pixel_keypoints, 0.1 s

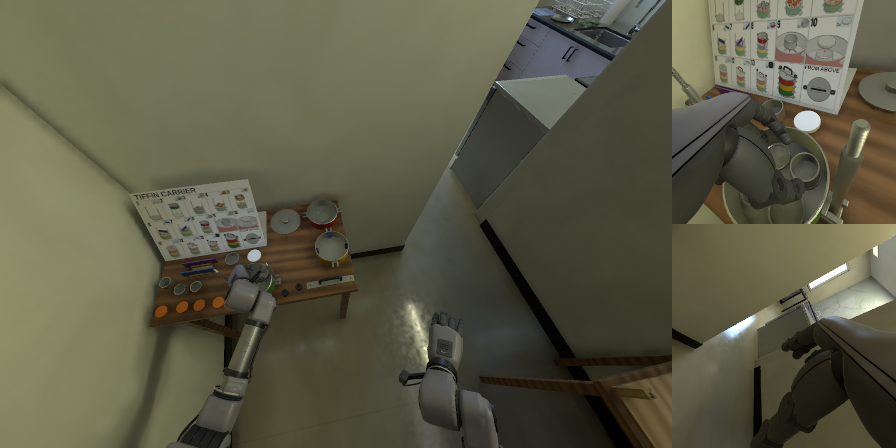R 303 330 656, 45 33 83, 18 -94 28, 96, tips 15 -12 123, 26 105 124, 5 106 125, -16 106 122, -40 102 103. L -294 187 827, 23 24 94, 85 42 -32, 27, tips 15 -18 124, 23 -76 125, 5 -45 63, -12 -43 56, -28 -40 51. Base. Head 12 58. Camera 886, 0 -54 -84

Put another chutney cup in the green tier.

R599674499t500500500 L386591438417596444404584449t500504500i500497500m500500506r500503507l501502506
